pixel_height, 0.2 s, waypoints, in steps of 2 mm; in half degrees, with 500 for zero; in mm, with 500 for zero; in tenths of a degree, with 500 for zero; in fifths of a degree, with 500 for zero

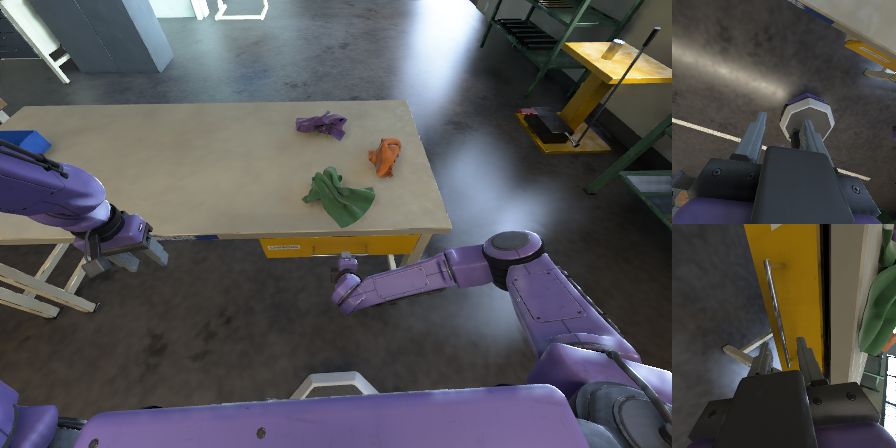R 30 720 372, -2 65 76, -2 -76 65, 36. L -402 490 255, 0 100 0, 97 0 23, 50. Base. Head -3 54. Camera 1474, 0 81 58, 100 0 0

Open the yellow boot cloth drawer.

R344261376500500500500 L147260492 B500500500
